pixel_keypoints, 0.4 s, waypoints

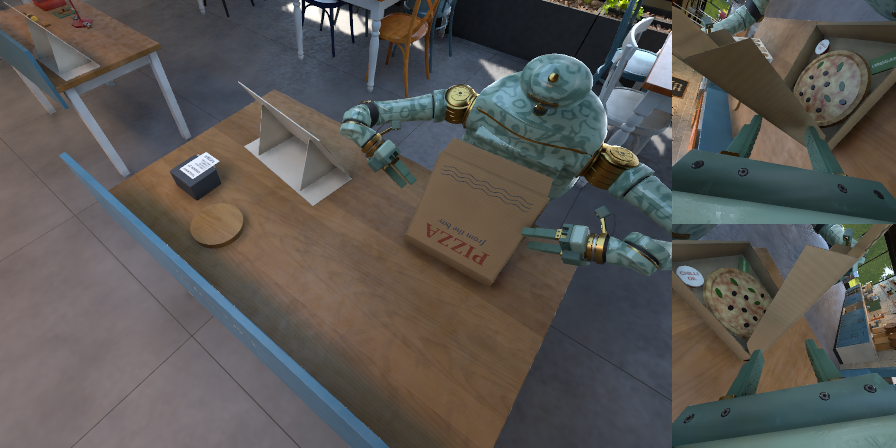R 197 -120 971, 69 72 10, 18 -4 -98, 58. L 488 38 866, -69 -12 71, 57 51 64, 60. Base. Camera 924, 0 -60 -80

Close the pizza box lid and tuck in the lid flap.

R540388501564438501574432501 L750533501695530498689509504 B500500500
